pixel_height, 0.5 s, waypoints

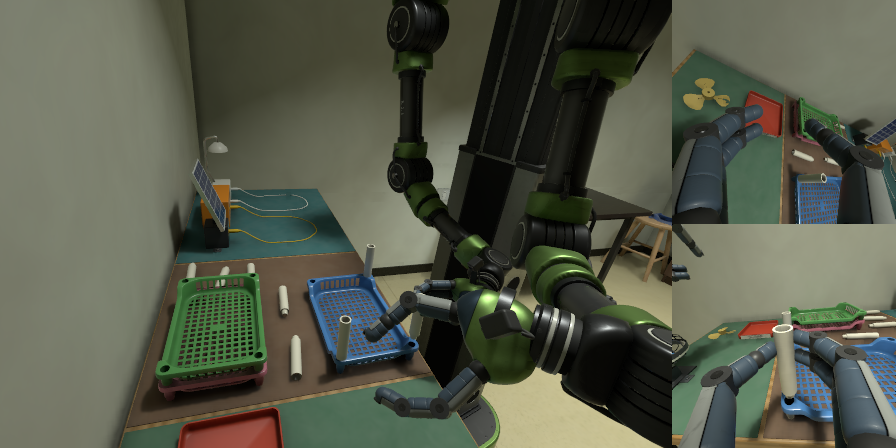R 197 405 520, -94 5 -33, -33 1 94, 14, tips 0 -15 144, 12 16 146, -12 16 146. L 73 280 262, -89 45 5, -21 -50 84, 46, tips 0 32 145, 12 -31 147, -12 -31 147. Base. Camera 538, 3 42 91, 100 -7 0

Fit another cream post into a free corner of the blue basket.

R421310124501499502486t500523489i500478490m500479491 L384361258500500500501t500500500i500500500m500500500 B500500500
